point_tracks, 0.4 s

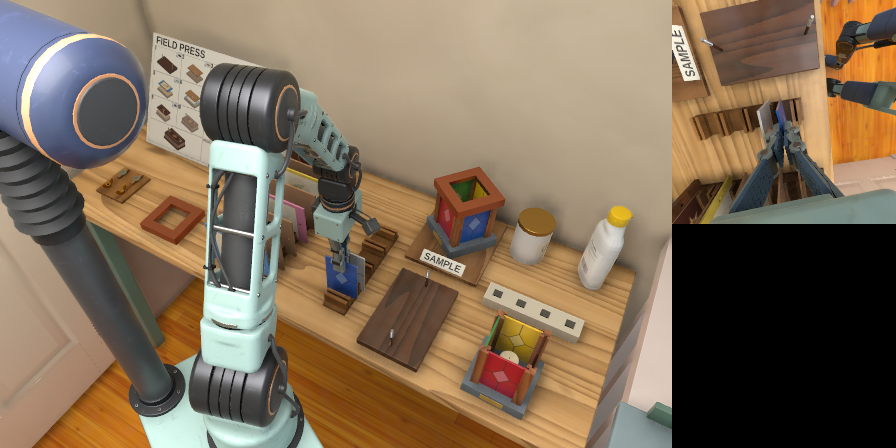R 10 81 1158, 4 68 73, -43 67 -60, 3. Base. Camera 1846, -3 -68 -73
0: (338.1, 222.7, 1.070)
1: (342.2, 257.3, 1.165)
2: (337.6, 264.9, 1.151)
base: (0.000, 0.000, 0.000)

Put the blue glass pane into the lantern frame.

0: (337.6, 212.0, 1.048)
1: (341.4, 248.7, 1.142)
2: (337.4, 255.5, 1.129)
